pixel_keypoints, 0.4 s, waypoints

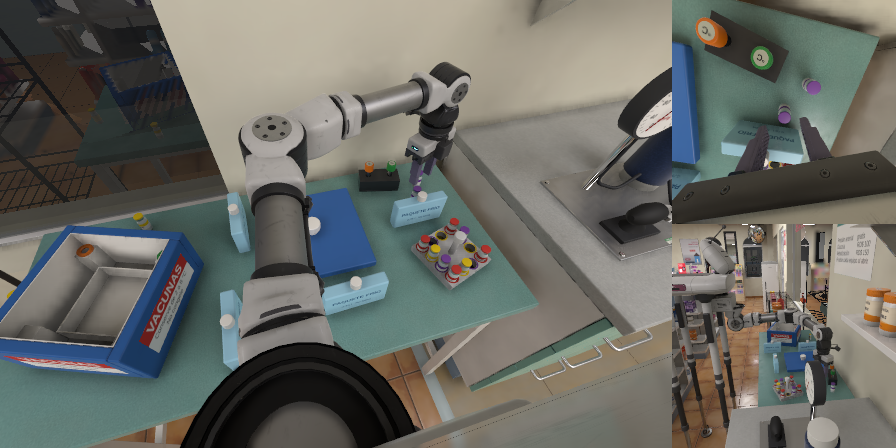R 212 -123 731, 1 62 78, 76 -51 40, 44. Base. Head -16 52. Camera 598, 0 -62 -79

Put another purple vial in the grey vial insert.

R590391557572454551587437550 B500500500
